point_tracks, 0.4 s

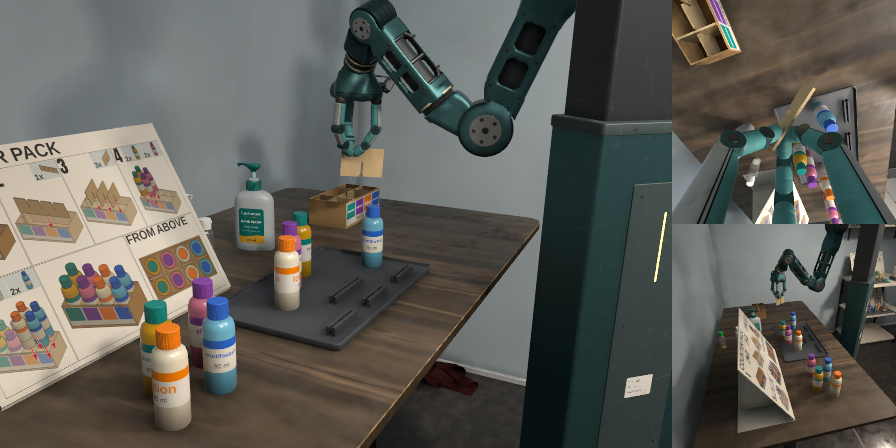R 31 -142 1219, -6 96 26, 26 26 -93, 1, tips 0 -11 152, 6 4 151, -6 4 151. Base. Camera 398, 1 -96 -27
0: (355.6, 83.8, 1.188)
1: (349.7, 147.3, 1.228)
2: (352.8, 149.0, 1.209)
3: (0.000, -0.011, 0.152)
4: (0.006, 0.004, 0.151)
5: (-0.006, 0.004, 0.151)
base: (0.000, 0.000, 0.000)

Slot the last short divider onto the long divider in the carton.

0: (349.4, 81.5, 1.283)
1: (344.8, 140.3, 1.326)
2: (344.7, 141.8, 1.307)
3: (0.000, 0.000, 0.146)
4: (-0.004, -0.003, 0.144)
5: (0.004, -0.002, 0.144)
